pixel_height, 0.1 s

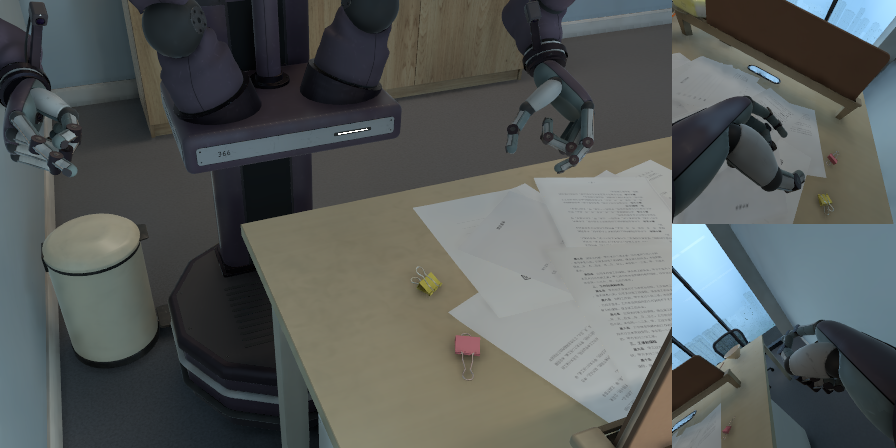R -273 368 675, 89 35 -29, -29 -7 -96, 0, tips 34 89 105, 29 118 140, 6 32 67, -9 29 61, -21 30 56. L 291 453 821, -48 62 -62, -85 -16 50, 36, tips 15 -5 140, 15 -78 140, 7 -35 80, -8 -32 70, -22 -32 63. Camera 633, 0 57 82, 100 0 0

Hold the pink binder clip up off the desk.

R103150265500500500500t501500500i500500500m500499500r500500500l500500500 L516185159506492497501t500499500i500499500m500500500r500500500l500500500
